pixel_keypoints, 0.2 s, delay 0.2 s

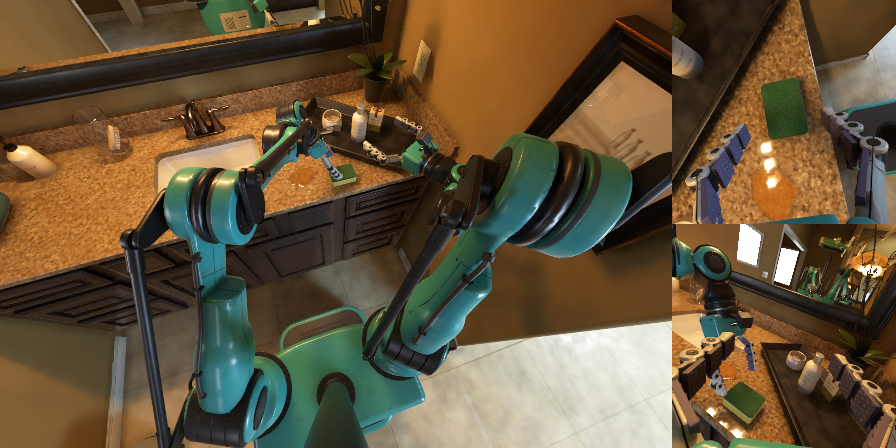R 124 -258 715, -68 -61 41, 73 -63 27, 116. L -7 -206 887, 43 30 85, 31 84 -45, 93. Camera 1662, 0 -47 -88

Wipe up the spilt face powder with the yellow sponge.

R577393500526381500559343500 L488395553507437551499406543
